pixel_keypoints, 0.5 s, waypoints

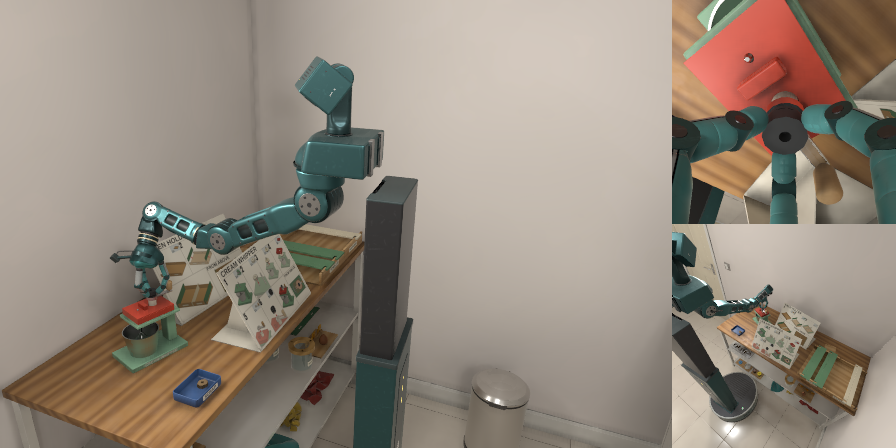R -586 208 1617, -2 93 37, 28 -35 89, 28, tips 0 -21 152, 20 11 152, -19 11 153. Base. Camera 1861, 2 -93 -37

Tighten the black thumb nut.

R310537495309595492321582499t500494500i504503500m494504499 B500500500
